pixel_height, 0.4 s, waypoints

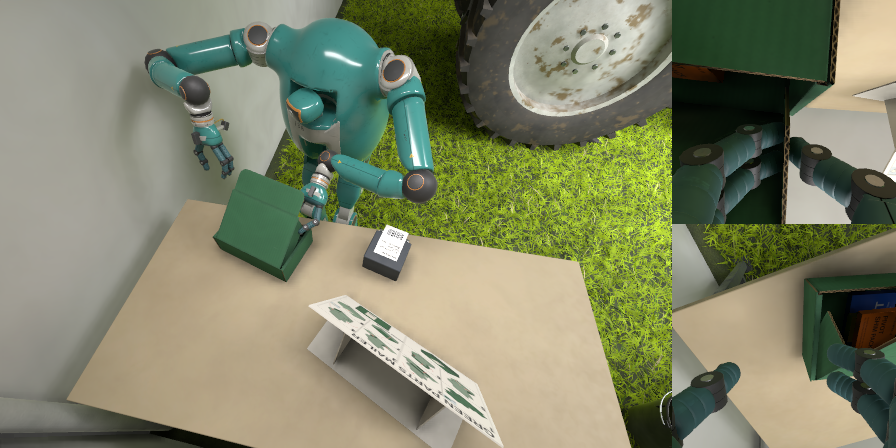R -378 681 669, -3 96 -27, 89 -10 -44, 64, tips 0 -41 146, 12 39 147, -12 40 147. L -117 775 508, -40 41 -82, 91 6 -41, 0, tips 0 9 145, 12 -6 146, -12 -5 145. Base. Camera 898, 0 83 56, 100 0 0

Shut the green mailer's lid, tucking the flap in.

R226165264506494467502t500500500i500501500m500501500 L298228121501500499501t500477487i500519489m500513494 B500500500
